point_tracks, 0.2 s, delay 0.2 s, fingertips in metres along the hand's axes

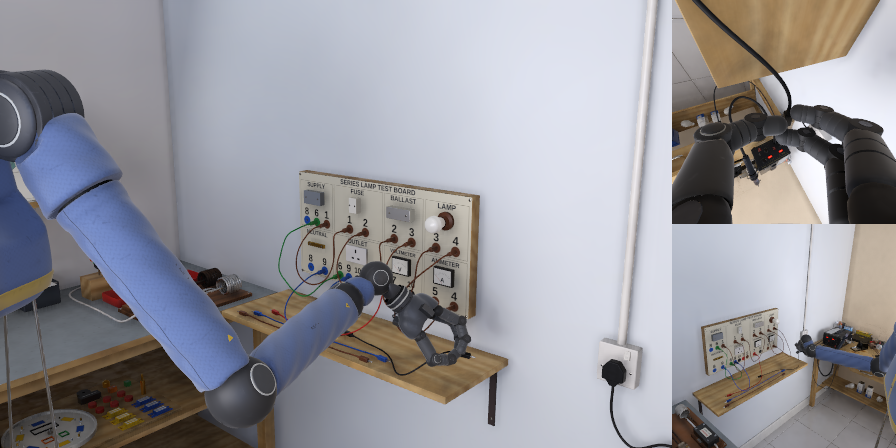R 285 296 1594, 74 66 12, 52 -68 52, 0, tips 0 -8 159, 15 17 164, -15 1 158. Base. Camera 1577, -1 -97 -24
0: (421.4, 318.6, 1.580)
1: (457.6, 355.9, 1.589)
2: (461.3, 349.2, 1.599)
3 thumb: (0.000, -0.008, 0.159)
4 index: (0.015, 0.017, 0.164)
5 middle: (-0.015, 0.001, 0.158)
base: (0.000, 0.000, 0.000)

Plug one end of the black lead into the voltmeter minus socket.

0: (409.0, 289.9, 1.552)
1: (443.7, 328.5, 1.569)
2: (446.7, 322.1, 1.581)
3 thumb: (0.000, 0.009, 0.146)
4 index: (0.015, -0.004, 0.151)
5 middle: (-0.015, -0.010, 0.151)
